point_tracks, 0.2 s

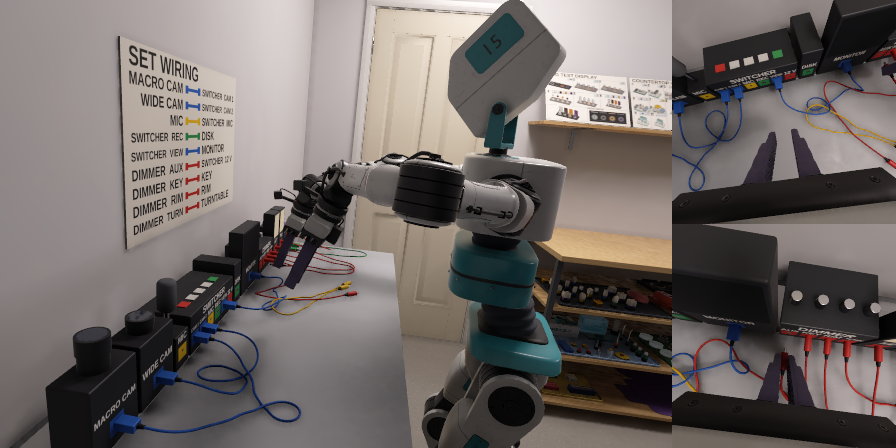R -175 118 1224, -42 87 25, 11 -22 97, 12. L -95 124 895, -45 85 29, 21 -21 95, 28. Base. Camera 468, 9 -97 -23
0: (293.4, 227.3, 1.194)
1: (276.7, 263.1, 1.208)
2: (279.2, 259.8, 1.239)
10: (316.1, 233.4, 0.860)
11: (295.9, 274.7, 0.918)
12: (289.3, 282.1, 0.872)
base: (0.000, 0.000, 0.000)

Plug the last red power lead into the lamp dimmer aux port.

0: (293.1, 228.1, 1.194)
1: (276.6, 263.1, 1.215)
2: (278.2, 261.0, 1.234)
10: (316.2, 233.3, 0.860)
11: (295.9, 274.7, 0.918)
12: (289.4, 282.1, 0.872)
